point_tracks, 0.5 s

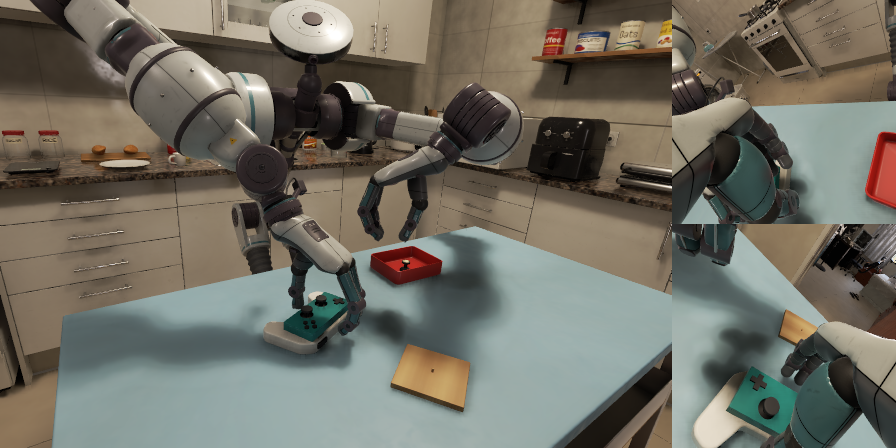R -22 148 633, -5 95 32, 85 21 -49, 85, tips 21 5 153, 30 109 154, 5 110 154. L 108 13 709, -9 97 22, 98 12 -15, 28, tips 21 -34 153, 30 -82 155, 6 -83 154. Camera 383, 5 -95 -32
0: (325.2, 243.9, 0.595)
1: (298.1, 298.9, 0.659)
2: (348.2, 318.6, 0.608)
3: (0.021, 0.005, 0.153)
4: (0.030, 0.109, 0.154)
5: (0.005, 0.110, 0.154)
10: (398.6, 167.3, 0.682)
11: (403.2, 231.1, 0.705)
12: (378.2, 227.9, 0.712)
13: (0.021, -0.034, 0.153)
14: (0.030, -0.082, 0.155)
15: (0.006, -0.083, 0.154)

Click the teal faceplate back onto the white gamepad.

0: (322.6, 200.6, 0.576)
1: (295.1, 261.6, 0.640)
2: (346.7, 278.8, 0.588)
4: (0.030, 0.110, 0.154)
5: (0.005, 0.111, 0.154)
10: (398.7, 167.3, 0.682)
11: (403.3, 231.1, 0.705)
12: (378.3, 227.9, 0.713)
13: (0.021, -0.033, 0.153)
